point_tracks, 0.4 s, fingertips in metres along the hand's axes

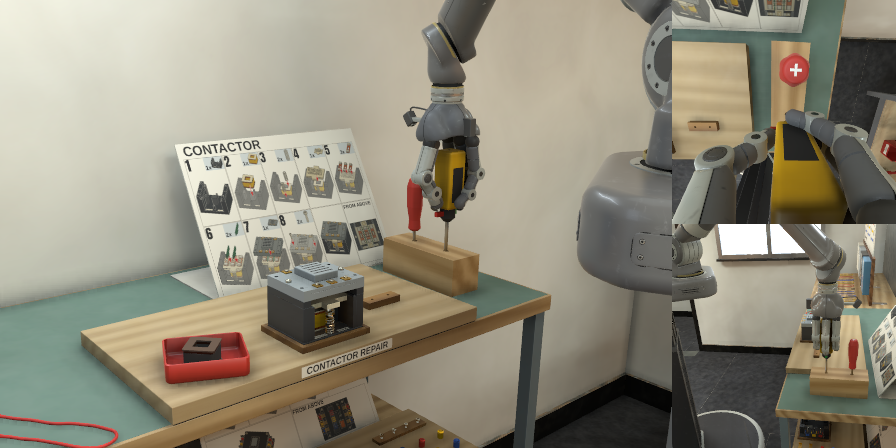R 200 -49 1371, 1 96 27, 80 -17 58, 35, tips 0 -20 174, 30 10 174, 0 38 178, -30 9 174. Base. Camera 1321, 1 -97 -25
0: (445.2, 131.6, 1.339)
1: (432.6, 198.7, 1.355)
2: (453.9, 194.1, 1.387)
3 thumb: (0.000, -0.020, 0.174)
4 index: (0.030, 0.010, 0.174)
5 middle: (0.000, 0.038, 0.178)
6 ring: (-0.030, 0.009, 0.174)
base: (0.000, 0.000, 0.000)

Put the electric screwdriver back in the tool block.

0: (444.4, 149.9, 1.346)
1: (434.9, 215.6, 1.368)
2: (450.2, 212.0, 1.391)
3 thumb: (0.000, 0.005, 0.162)
4 index: (0.030, 0.007, 0.173)
5 middle: (0.000, 0.014, 0.173)
6 ring: (-0.030, 0.005, 0.172)
